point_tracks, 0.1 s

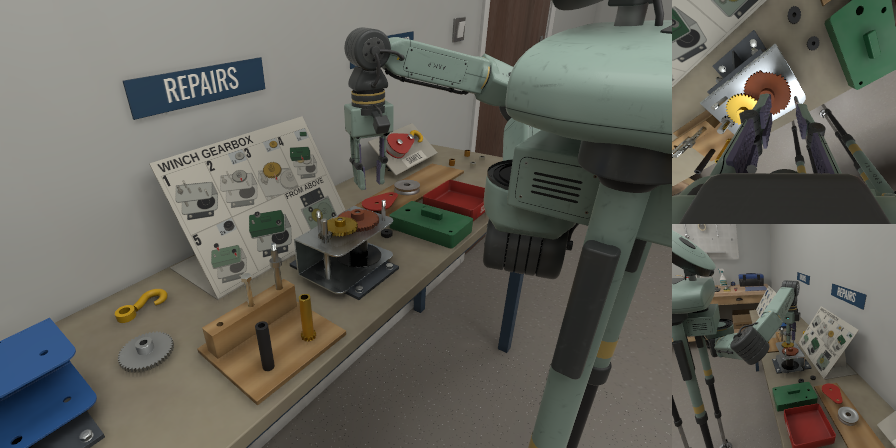R 70 -98 887, 6 88 47, 96 -17 20, 32. Base. Camera 536, -5 -88 -47
0: (367.7, 117.4, 0.830)
1: (357.1, 177.2, 0.882)
2: (380.9, 173.4, 0.892)
base: (0.000, 0.000, 0.000)

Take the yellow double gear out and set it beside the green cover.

0: (350.1, 122.7, 0.807)
1: (341.7, 185.4, 0.850)
2: (362.4, 178.7, 0.876)
